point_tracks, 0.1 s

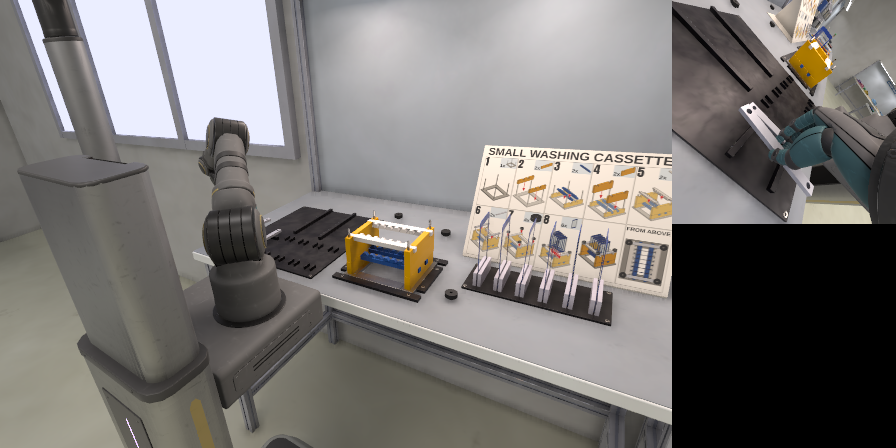R -267 2 1173, 8 91 40, 82 17 -54, 8, tips 15 31 105, 18 54 106, 3 51 105. Base. Camera 502, -8 -91 -40
0: (242.1, 186.7, 1.126)
1: (245.7, 222.8, 1.181)
2: (252.1, 224.3, 1.166)
3: (0.015, 0.031, 0.105)
4: (0.018, 0.054, 0.106)
5: (0.003, 0.051, 0.105)
base: (0.000, 0.000, 0.000)

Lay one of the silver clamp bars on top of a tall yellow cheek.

0: (241.2, 183.1, 1.121)
1: (245.8, 219.7, 1.174)
2: (250.3, 220.8, 1.163)
3: (0.014, 0.054, 0.095)
4: (0.018, 0.047, 0.104)
5: (0.004, 0.039, 0.100)
